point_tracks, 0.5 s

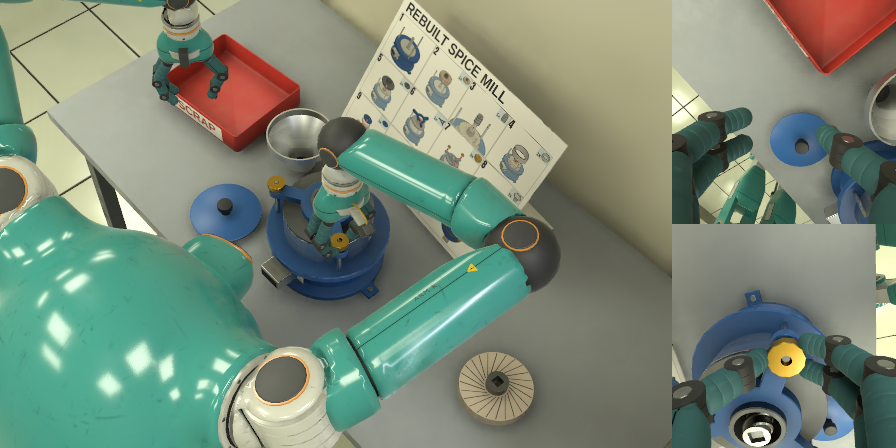R 7 24 1457, -1 57 82, -84 43 -32, 21, tips 0 -19 145, 12 19 146, -12 18 146. L -247 -227 1592, -2 57 82, 100 -5 5, 48, tips 0 33 146, 12 -32 146, -12 -32 146. Base. Camera 1382, 1 -57 -82
0: (341.1, 192.4, 1.358)
1: (350.6, 232.5, 1.463)
2: (328.8, 243.9, 1.450)
3: (0.000, -0.019, 0.145)
4: (0.012, 0.019, 0.146)
5: (-0.012, 0.018, 0.146)
10: (183.3, 40.0, 1.493)
11: (211.4, 90.2, 1.594)
12: (171.5, 91.7, 1.590)
13: (0.000, 0.033, 0.146)
14: (0.012, -0.032, 0.146)
15: (-0.012, -0.032, 0.146)
base: (0.000, 0.000, 0.000)

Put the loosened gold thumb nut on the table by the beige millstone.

0: (339.7, 191.6, 1.358)
1: (337.2, 230.8, 1.464)
2: (339.9, 244.3, 1.449)
3: (0.000, -0.007, 0.140)
4: (0.012, 0.011, 0.143)
5: (-0.012, 0.009, 0.144)
10: (183.0, 39.7, 1.492)
11: (211.4, 89.8, 1.593)
12: (171.1, 91.4, 1.589)
13: (0.000, 0.034, 0.146)
14: (0.012, -0.032, 0.147)
